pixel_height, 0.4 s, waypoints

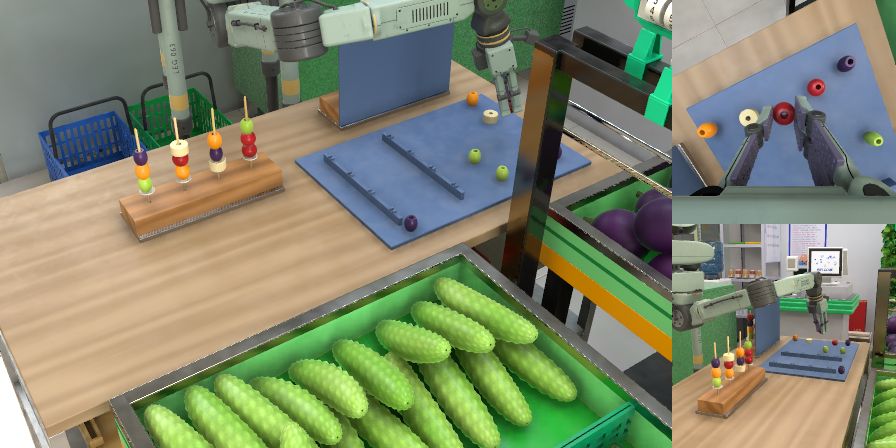R 347 845 1504, 30 95 3, 12 0 -99, 26. Base. Camera 934, -1 61 79, 100 1 0

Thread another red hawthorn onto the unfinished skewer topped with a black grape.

R458089139500499501498 B499500500
